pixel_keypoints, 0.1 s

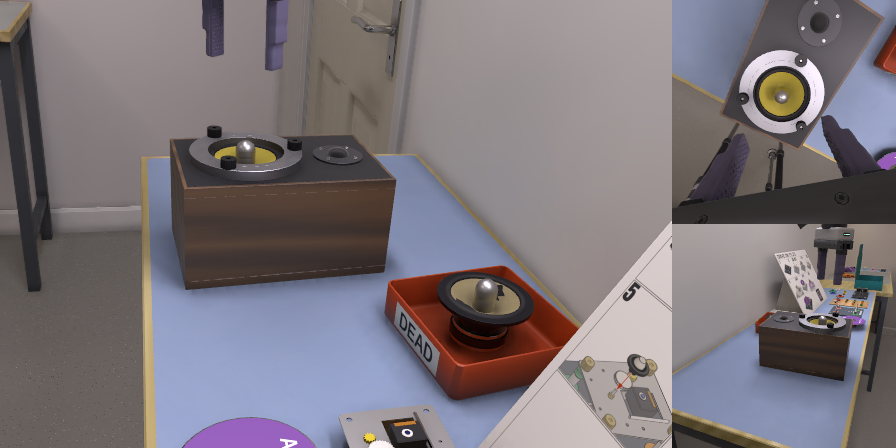R -101 -190 764, -7 89 45, 85 29 -44, 72. Base. Camera 433, 8 -89 -44

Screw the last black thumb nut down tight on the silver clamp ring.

R398100490359222496437248484 B500500500
